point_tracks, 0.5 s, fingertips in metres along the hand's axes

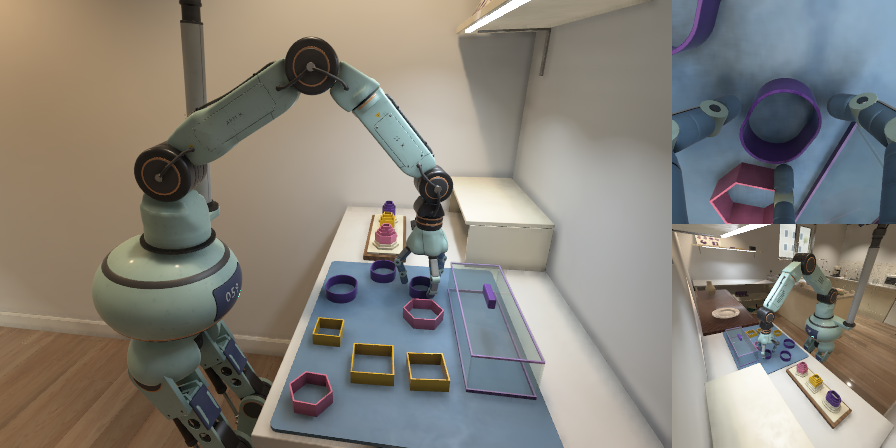R 214 143 922, 1 92 38, 93 14 -35, 75, tips 0 -45 146, 39 23 146, -39 23 146. Base. Camera 525, -2 -92 -38
0: (426.7, 236.7, 0.876)
1: (403.3, 277.8, 0.938)
2: (442.4, 285.3, 0.905)
3 thumb: (0.000, -0.045, 0.146)
4 index: (0.039, 0.023, 0.146)
5 middle: (-0.039, 0.023, 0.146)
base: (0.000, 0.000, 0.000)

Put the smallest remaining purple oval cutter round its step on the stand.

0: (426.4, 239.1, 0.878)
1: (405.0, 280.3, 0.939)
2: (440.3, 287.0, 0.909)
3 thumb: (0.000, -0.040, 0.147)
4 index: (0.035, 0.021, 0.147)
5 middle: (-0.035, 0.021, 0.147)
